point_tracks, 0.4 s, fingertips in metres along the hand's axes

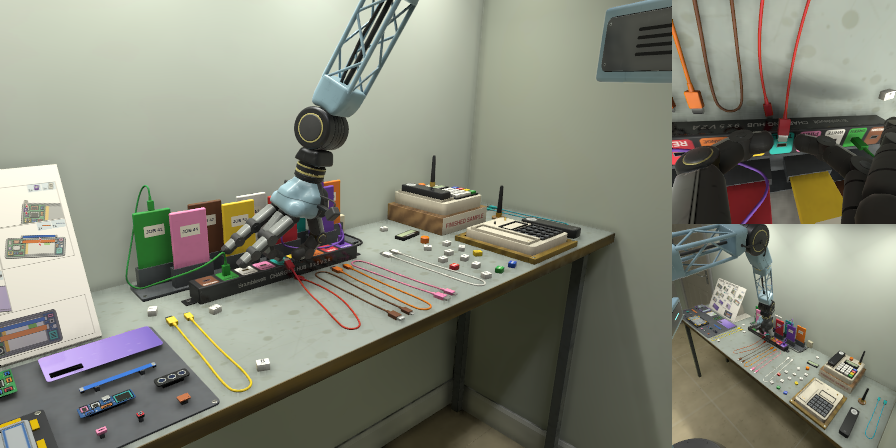R -103 72 1022, -27 92 28, -73 -1 -68, 24, tips 0 -25 158, 30 125 157, 0 22 160, -30 125 157. Base. Camera 1231, 0 -96 -29
0: (300.2, 203.8, 0.989)
1: (293.9, 257.1, 1.037)
2: (277.0, 257.8, 1.007)
3 thumb: (0.000, -0.025, 0.158)
4 index: (0.030, 0.125, 0.157)
5 middle: (0.000, 0.022, 0.160)
6 ring: (-0.030, 0.125, 0.157)
base: (0.000, 0.000, 0.000)

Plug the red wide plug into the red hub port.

0: (303.0, 193.1, 0.957)
1: (296.1, 244.1, 1.021)
2: (279.1, 246.2, 0.992)
3 thumb: (0.000, -0.024, 0.158)
4 index: (0.030, 0.124, 0.157)
5 middle: (0.000, 0.023, 0.160)
